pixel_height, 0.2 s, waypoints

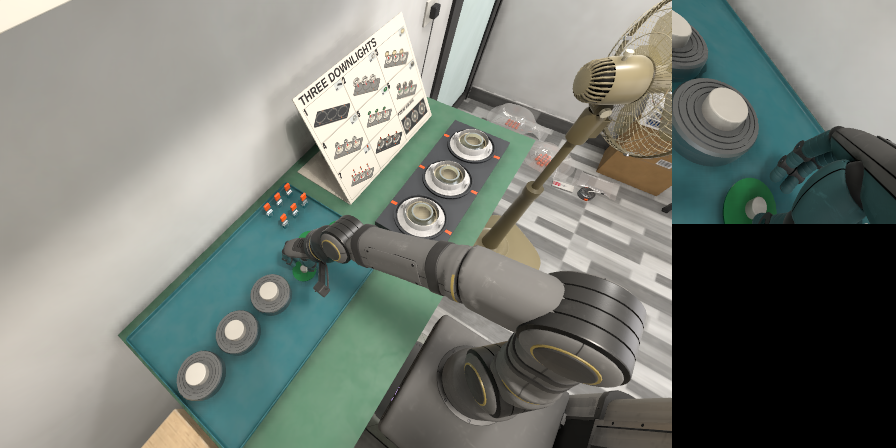R -109 641 276, 0 100 0, -89 0 45, 28, tips 13 19 104, 20 60 106, 5 60 105. Base. Camera 688, -4 86 51, 100 5 0

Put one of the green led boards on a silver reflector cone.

R302263047500500500501t500500500i500500500m500500500 B500500500
